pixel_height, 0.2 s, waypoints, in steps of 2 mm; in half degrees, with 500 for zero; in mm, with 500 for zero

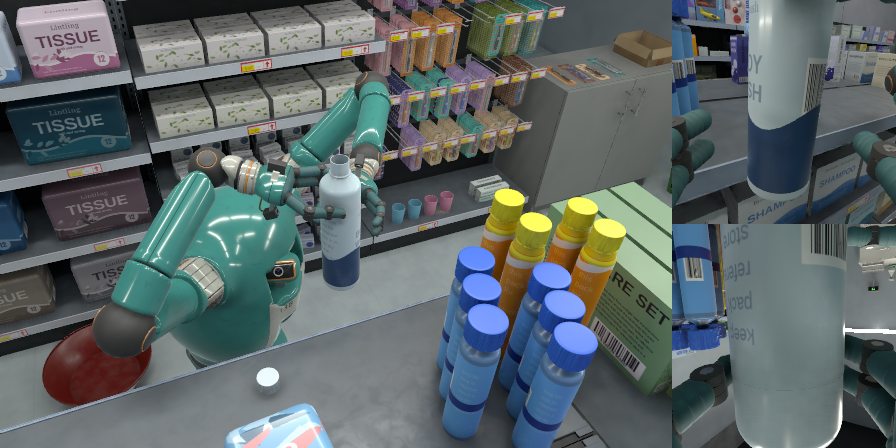R 11 582 776, 97 18 -13, 13 1 99, 62, tips 0 -38 145, 12 41 147, -12 40 147. L 28 693 849, -19 0 -98, -98 -1 19, 98, tips 0 58 146, 12 -57 147, -12 -57 147. Camera 2078, 0 64 77, 100 -1 0

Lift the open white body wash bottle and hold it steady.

R338198749500500500485t500524494i500479497m500479497 L344229693500500500493t500497500i500505500m500504500
